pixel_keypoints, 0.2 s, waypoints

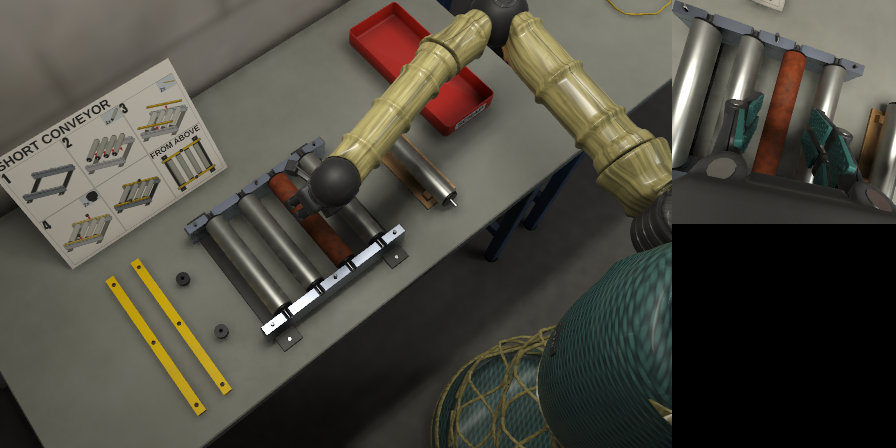R -56 -49 1357, -24 10 97, 78 -57 26, 61. Base. Camera 1371, -1 -41 -91

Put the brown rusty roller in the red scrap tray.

R485456513458484512486454511 B500500500
